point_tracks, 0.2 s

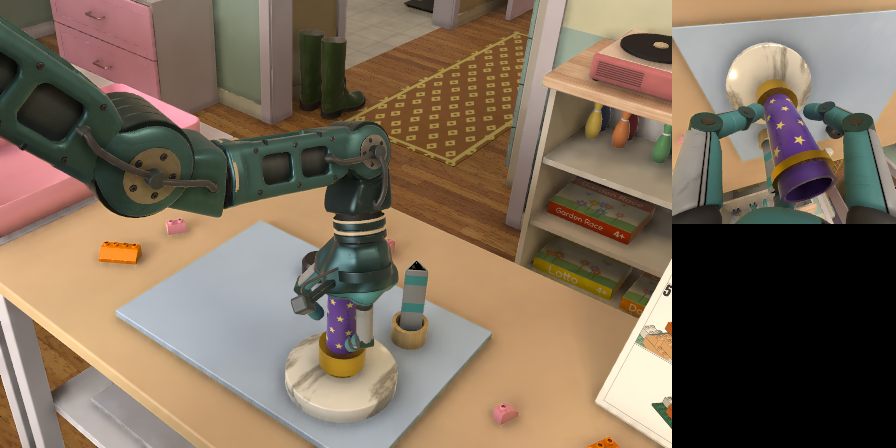R 11 121 957, -12 64 76, -28 -76 59, 53, tips 0 -35 152, 30 17 152, -30 17 152. Camera 1519, 3 -83 -56
0: (357.0, 260.7, 0.866)
1: (351.9, 341.2, 0.935)
2: (335.7, 293.8, 0.979)
3: (0.000, -0.035, 0.152)
4: (0.030, 0.017, 0.152)
5: (-0.030, 0.017, 0.152)

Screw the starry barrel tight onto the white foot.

0: (367.6, 256.1, 0.874)
1: (363.0, 336.5, 0.943)
2: (324.3, 297.5, 0.972)
5: (-0.030, 0.018, 0.152)
